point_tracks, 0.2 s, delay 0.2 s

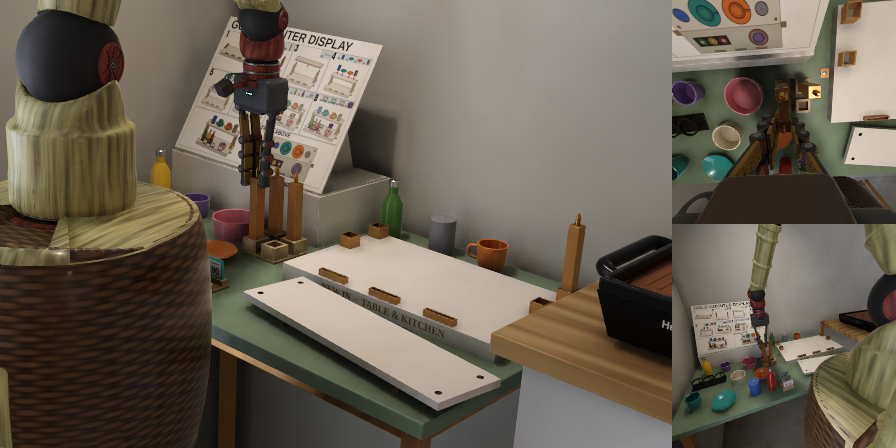R -139 -87 1851, -5 95 32, 72 26 -65, 19. Base. Camera 635, 5 -95 -32
0: (259.2, 108.0, 1.813)
1: (249.9, 171.6, 1.863)
2: (264.6, 176.6, 1.838)
base: (0.000, 0.000, 0.000)

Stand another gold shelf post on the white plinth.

0: (272.7, 83.8, 1.783)
1: (264.7, 149.8, 1.831)
2: (276.0, 153.3, 1.812)
